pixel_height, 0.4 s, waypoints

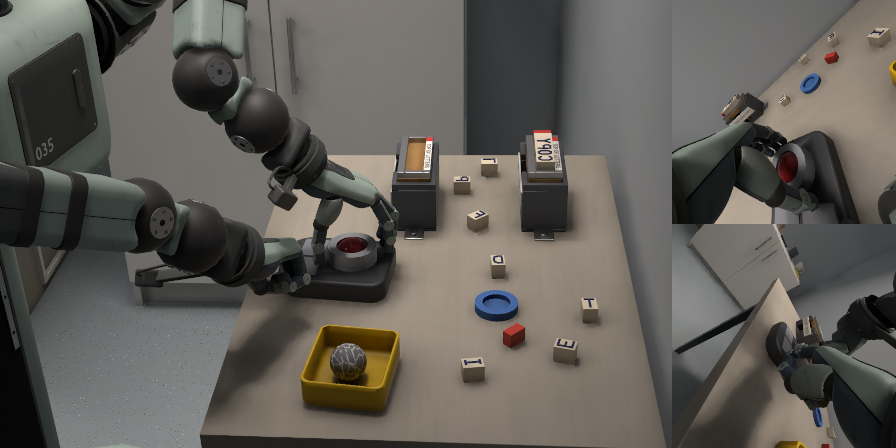R -92 690 1024, 28 96 5, 39 -17 91, 0, tips 28 66 80, 24 93 102, 5 34 54, -8 32 50. L -17 672 1111, 0 100 0, -96 0 -29, 70, tips 12 2 104, 18 -80 105, 4 -80 105, -10 -81 102. Base. Camera 716, -3 50 87, 100 6 0

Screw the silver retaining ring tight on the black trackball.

R287311020497500501500t500500500i500495501m500500500r500500500 L353248043500506500484t500491500i500510500m500509500r500509500 B500500500
